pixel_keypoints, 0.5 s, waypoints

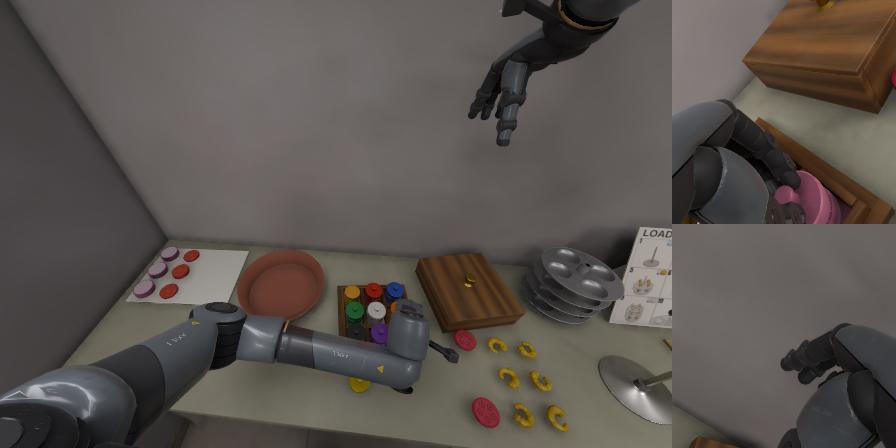R 259 -168 404, 0 74 67, 14 -67 73, 96, tips 17 -13 122, 29 106 123, 6 107 125, -18 107 121. L 191 285 654, 1 74 67, -35 63 -69, 10, tips 17 -33 123, 25 -59 124, 6 -59 124, -14 -42 56. Base. Camera 725, 0 -74 -67

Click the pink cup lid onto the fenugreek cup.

R691212500 L579621496568668486571643507t500509500i501489500m500488500r500501506 B500500500
